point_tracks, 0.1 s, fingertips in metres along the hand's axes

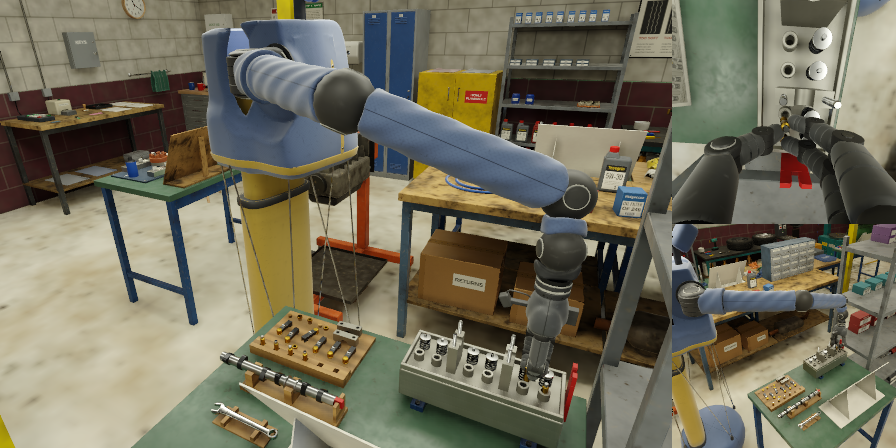R 394 285 855, 1 91 40, 47 -36 81, 0, tips 0 -11 176, 15 14 179, -15 7 176. Camera 763, -2 -91 -41
0: (544.6, 316.6, 0.806)
1: (532.7, 369.7, 0.847)
2: (533.7, 363.4, 0.863)
3 thumb: (0.000, -0.011, 0.176)
4 index: (0.015, 0.014, 0.179)
5 middle: (-0.015, 0.007, 0.176)

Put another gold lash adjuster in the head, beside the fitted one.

0: (543.5, 319.0, 0.809)
1: (532.1, 372.0, 0.849)
2: (533.1, 365.7, 0.865)
3 thumb: (0.000, -0.007, 0.174)
4 index: (0.015, 0.007, 0.176)
5 middle: (-0.015, 0.008, 0.176)
